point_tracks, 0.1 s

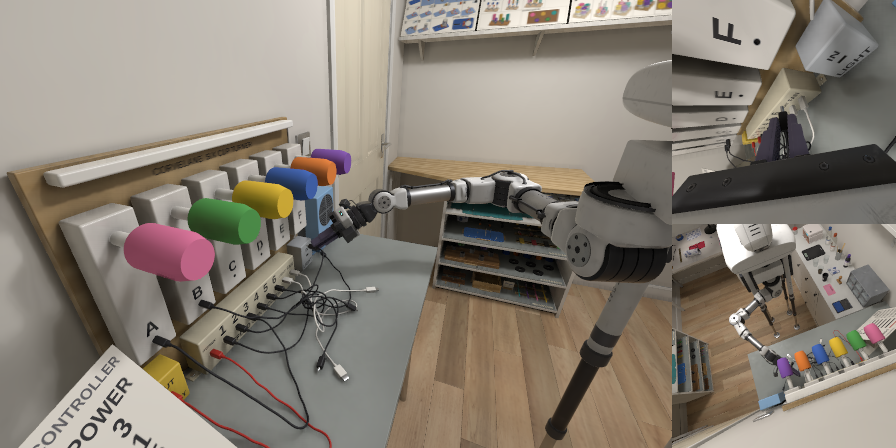R -55 57 874, -83 55 4, 35 48 80, 12. Base. Camera 1391, -2 -90 -43
0: (350.5, 219.8, 0.869)
1: (313.9, 240.3, 0.861)
2: (318.3, 244.9, 0.886)
base: (0.000, 0.000, 0.000)

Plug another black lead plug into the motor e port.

0: (344.1, 219.6, 0.882)
1: (308.5, 240.2, 0.859)
2: (310.7, 243.8, 0.875)
